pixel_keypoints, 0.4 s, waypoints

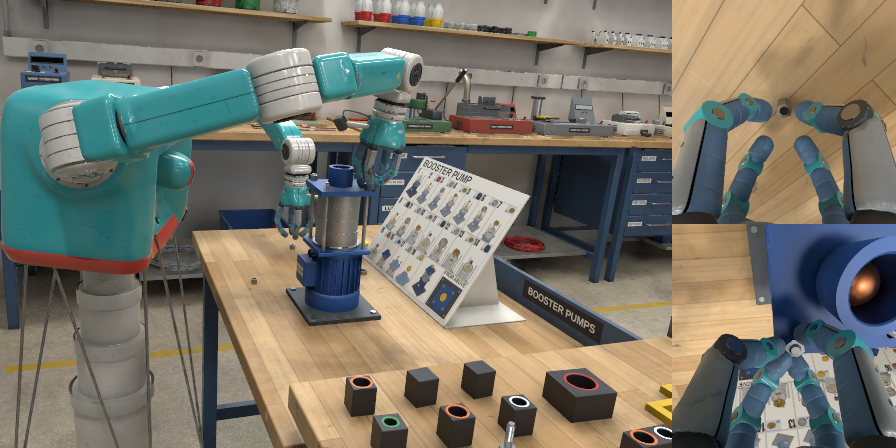R 69 -76 1136, -20 92 33, 47 -20 86, 3, tips 0 -8 121, 19 0 125, 0 9 122, -1 0 118. L -110 23 1561, -7 96 27, 27 28 -92, 28, tips 0 20 123, 21 0 123, 0 -21 123, -21 0 123. Base. Camera 498, 7 -96 -27

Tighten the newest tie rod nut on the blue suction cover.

R546346503528437510537440495t500514490i467500480m500476483r514500490 L459445500459515503455508498t500499500i500500500m500501500r500500500 B500500500
